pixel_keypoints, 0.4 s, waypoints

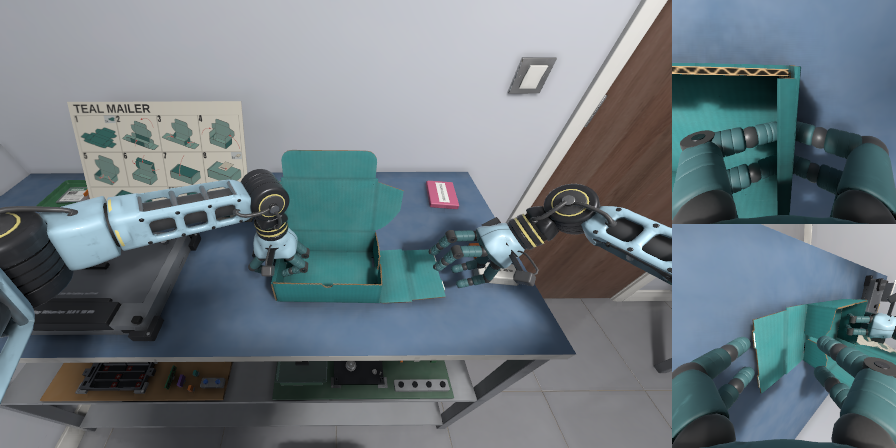R 225 88 556, -70 50 51, -72 -50 -49, 67, tips 18 -42 127, 19 41 127, -19 42 127, -19 -42 127. L -120 106 621, 0 71 71, -100 0 1, 3, tips 19 10 106, 19 -9 106, -19 -9 106, -19 10 106. Base. Head 0 45. Camera 1379, 0 -71 -71

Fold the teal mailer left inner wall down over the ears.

R668527505618580501597555506i500499499m500500500r500500500 L438516500443570500450570500t500490491i500515487m500515488r500483484 B500500500 E499500
